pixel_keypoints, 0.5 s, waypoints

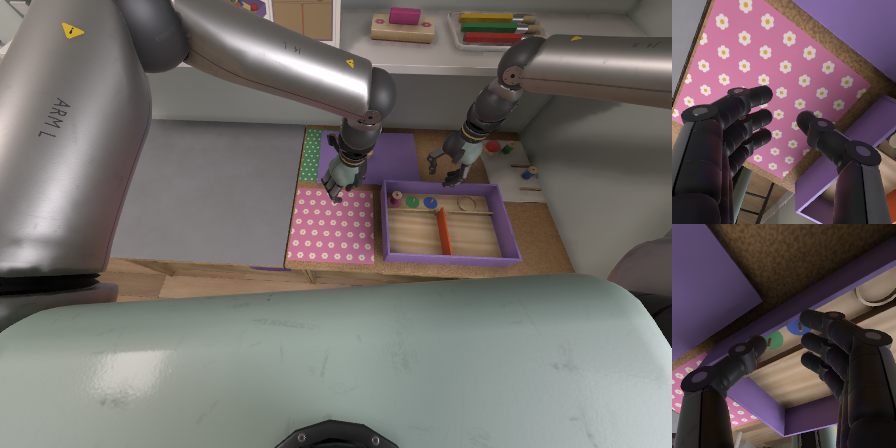R 317 -150 673, -6 44 89, 85 49 -18, 32, tips 0 -26 145, 23 23 146, 0 24 146, -23 23 146. L 18 -97 634, -12 35 93, 89 -37 26, 22, tips 0 21 145, 23 -19 146, 0 -19 146, -23 -19 146. Base. Head -4 64. Camera 650, 0 -44 -90

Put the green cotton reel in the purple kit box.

R693369521651398527667404541t500500500i500499500m500501500r500500500 L513410499t500500500i500501500m500500500r500501500 B500500500
